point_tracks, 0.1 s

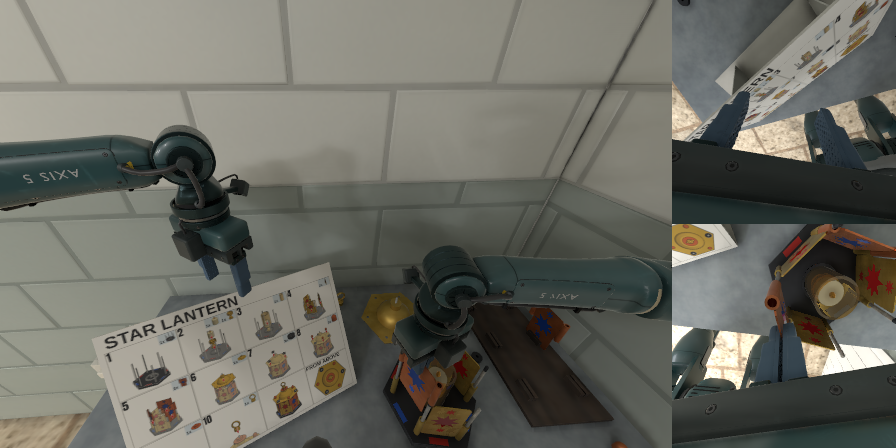R 146 242 403, 0 85 53, 91 -22 35, 1. L -183 93 392, -1 85 53, 89 25 -39, 68. Base. Camera 620, 0 -85 -53
0: (434.9, 319.5, 0.339)
1: (414.3, 365.8, 0.399)
2: (423.9, 360.5, 0.406)
10: (205.6, 216.9, 0.328)
11: (245.3, 287.7, 0.375)
12: (208.5, 269.7, 0.409)
base: (0.000, 0.000, 0.000)

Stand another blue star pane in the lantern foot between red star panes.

0: (434.3, 321.4, 0.341)
1: (414.1, 367.0, 0.401)
2: (423.2, 361.9, 0.408)
10: (205.5, 216.9, 0.328)
11: (245.2, 287.7, 0.374)
12: (208.4, 269.7, 0.409)
